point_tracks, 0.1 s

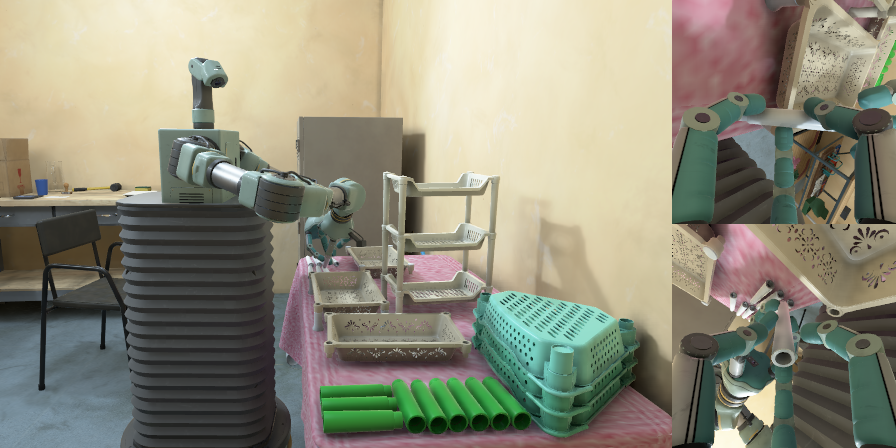R -14 65 1408, -18 59 79, -94 12 -31, 35, tips 0 -26 146, 22 13 146, -22 13 146. L -31 103 1473, 23 83 -51, 69 -51 -51, 31, tips 0 29 147, 27 -12 147, -10 -6 145. Base. Camera 459, 1 -98 -17
0: (337.8, 221.0, 1.313)
1: (339.0, 243.7, 1.416)
2: (321.4, 246.2, 1.399)
3: (0.000, -0.026, 0.146)
4: (0.022, 0.013, 0.146)
5: (-0.022, 0.013, 0.146)
10: (316.8, 224.2, 1.534)
11: (330.6, 252.2, 1.460)
12: (319.4, 260.0, 1.486)
13: (0.000, 0.029, 0.147)
14: (0.027, -0.012, 0.147)
15: (-0.010, -0.006, 0.145)
base: (0.000, 0.000, 0.000)

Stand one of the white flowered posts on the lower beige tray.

0: (336.6, 224.2, 1.327)
1: (338.0, 246.4, 1.430)
2: (320.4, 248.9, 1.413)
3: (0.000, -0.025, 0.146)
5: (-0.023, 0.013, 0.147)
10: (316.8, 224.2, 1.535)
11: (329.1, 253.3, 1.464)
12: (321.1, 258.9, 1.482)
13: (0.000, 0.028, 0.147)
14: (0.023, -0.015, 0.147)
15: (0.000, 0.000, 0.140)
